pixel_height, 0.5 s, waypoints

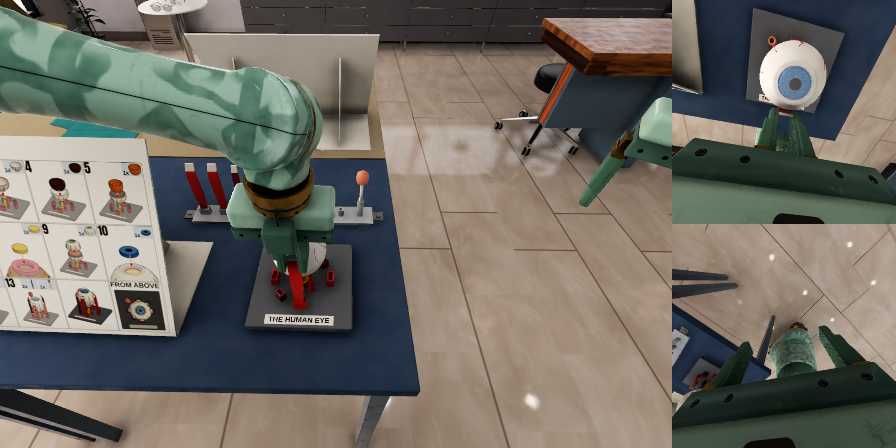R 362 270 265, 1 100 1, 81 0 -59, 93. L -59 348 248, -1 100 1, 100 1 -4, 16. Base. Camera 490, 0 74 67, 100 0 0

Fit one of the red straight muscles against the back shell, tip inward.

R637211220 L293267129500500500494 B500500500
